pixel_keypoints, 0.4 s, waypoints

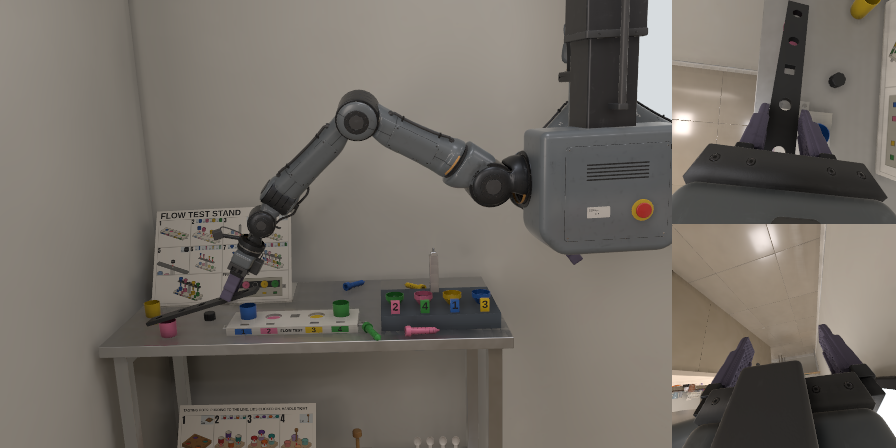R 630 78 1718, 62 79 6, 16 -21 96, 94. L -271 174 1641, -43 87 25, 13 -21 97, 41. Camera 606, -5 -98 -20

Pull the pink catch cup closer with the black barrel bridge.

R706490500 L409530502394586500388595506
